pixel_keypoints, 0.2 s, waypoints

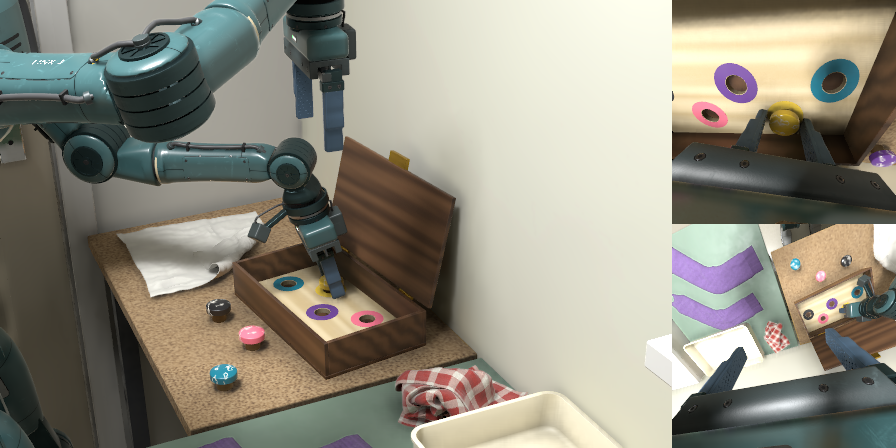R -21 -119 1323, 3 90 43, -30 -40 87, 110. L -6 88 1725, 27 85 46, -25 -40 88, 48. Base. Camera 841, -3 -90 -43

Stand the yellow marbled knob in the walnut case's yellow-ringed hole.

R478201500 L473475497490561497501590497
